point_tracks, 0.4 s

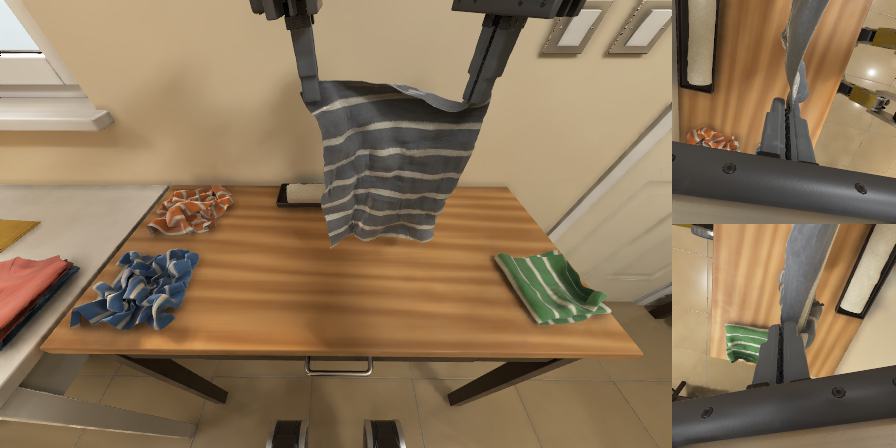R 179 -168 298, 1 70 71, -45 -63 63, 2. L -31 -170 299, 10 70 71, 0 71 -70, 2. Base. Head 0 46. Camera 1259, 0 -70 -72
0: (532.7, -57.3, 0.213)
1: (484.3, 92.3, 0.291)
2: (469.5, 87.4, 0.305)
10: (287.0, -57.5, 0.214)
11: (309.8, 91.1, 0.292)
12: (311.0, 85.8, 0.307)
base: (0.000, 0.000, 0.000)
head: (0.000, 0.799)

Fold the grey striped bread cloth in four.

0: (533.1, -57.7, 0.213)
1: (484.5, 92.1, 0.291)
2: (469.9, 87.3, 0.305)
10: (286.9, -57.3, 0.214)
11: (309.8, 91.1, 0.292)
12: (310.9, 86.2, 0.306)
